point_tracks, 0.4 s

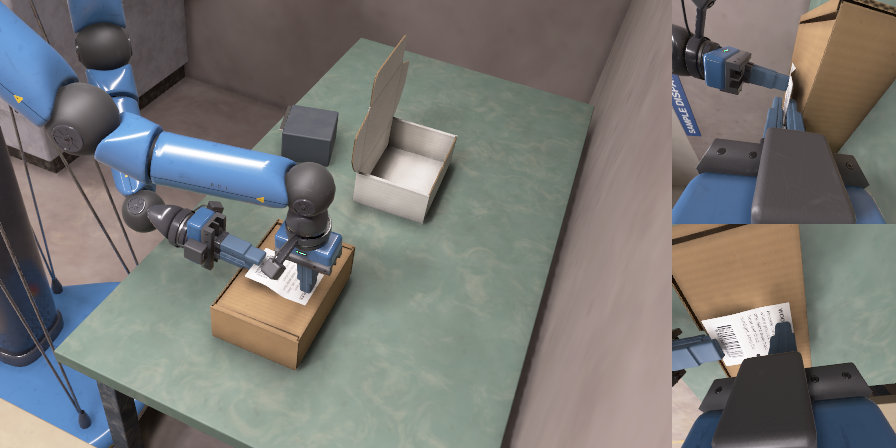R -46 96 1072, -3 65 76, 92 32 -23, 0. L -135 61 1094, 91 38 -19, -15 71 69, 8. Base. Camera 888, 9 -73 -67
0: (307.5, 235.1, 0.981)
1: (301.9, 278.9, 1.074)
2: (312.8, 283.1, 1.070)
10: (193.9, 232.4, 1.116)
11: (254.7, 264.7, 1.103)
12: (255.8, 253.5, 1.084)
base: (0.000, 0.000, 0.000)

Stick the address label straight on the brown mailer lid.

0: (307.3, 238.3, 0.985)
1: (301.5, 281.4, 1.078)
2: (312.4, 285.5, 1.074)
10: (176.1, 226.4, 1.127)
11: (236.0, 258.6, 1.115)
12: (236.9, 247.0, 1.095)
